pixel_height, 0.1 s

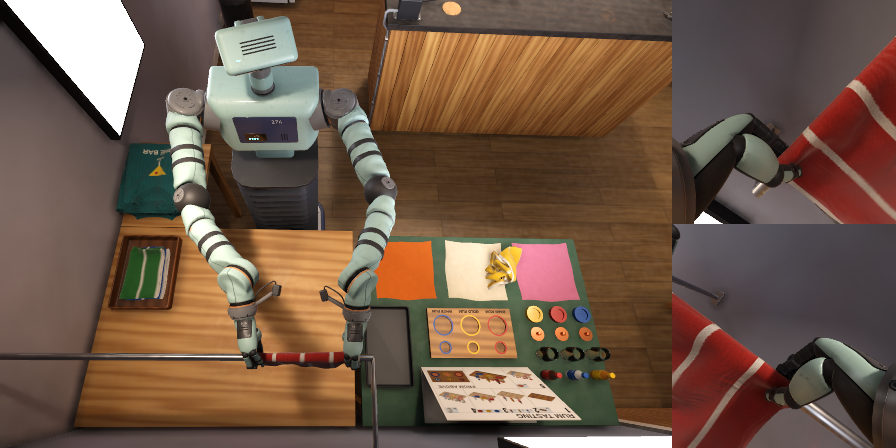R -138 914 18, 20 83 -52, -1 -53 -85, 10, tips 13 23 105, 19 47 107, 4 44 106. L 71 916 15, 0 89 -47, 1 47 89, 8, tips 12 -23 105, 14 -45 106, 3 -42 106. Base. Camera 1495, 4 93 37, 100 -4 0

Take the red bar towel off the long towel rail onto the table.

R258357585500500500490t502523493i497484494m501493497 L349359584500500500492t503481494i502515494m501508496 B500500500
